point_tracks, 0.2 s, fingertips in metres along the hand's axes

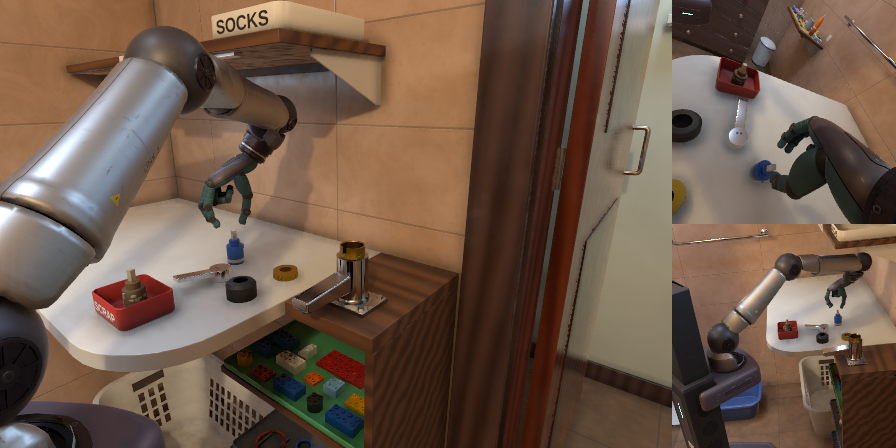R -220 -9 829, 0 96 29, -95 9 -29, 36, tips 15 21 124, 24 72 125, 6 73 126, -10 40 66, -21 39 59. Base. Camera 327, -1 -96 -29
0: (223.2, 160.2, 0.794)
1: (242.1, 217.3, 0.837)
2: (213.9, 219.8, 0.821)
3 thumb: (0.015, 0.021, 0.124)
4 index: (0.024, 0.072, 0.125)
5 middle: (0.006, 0.073, 0.126)
6 ring: (-0.010, 0.040, 0.066)
7 little: (-0.021, 0.039, 0.059)
base: (0.000, 0.000, 0.000)

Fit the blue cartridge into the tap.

0: (226.3, 159.0, 0.799)
1: (245.2, 215.6, 0.843)
2: (217.2, 218.3, 0.826)
5 middle: (0.006, 0.072, 0.126)
6 ring: (-0.010, 0.040, 0.067)
